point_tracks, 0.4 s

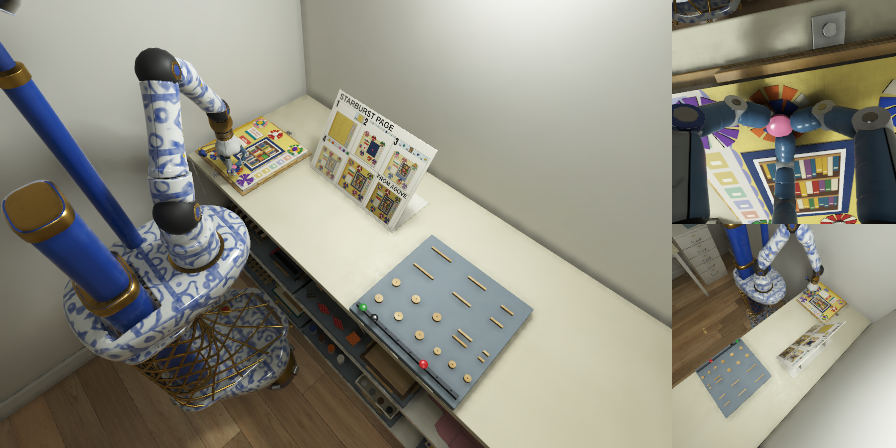R -377 -207 1379, 0 62 79, -6 -79 61, 17, tips 0 -21 132, 12 8 132, -12 8 132. Base. Camera 983, 0 -62 -79
0: (225.9, 141.6, 1.285)
1: (232.8, 170.6, 1.368)
2: (233.8, 163.7, 1.391)
3: (0.000, -0.021, 0.132)
4: (0.012, 0.008, 0.132)
5: (-0.012, 0.008, 0.132)
base: (0.000, 0.000, 0.000)

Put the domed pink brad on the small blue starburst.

0: (226.0, 142.0, 1.287)
1: (233.1, 169.7, 1.374)
2: (233.7, 165.4, 1.388)
3: (0.000, -0.020, 0.131)
4: (0.009, 0.006, 0.131)
5: (-0.010, 0.007, 0.131)
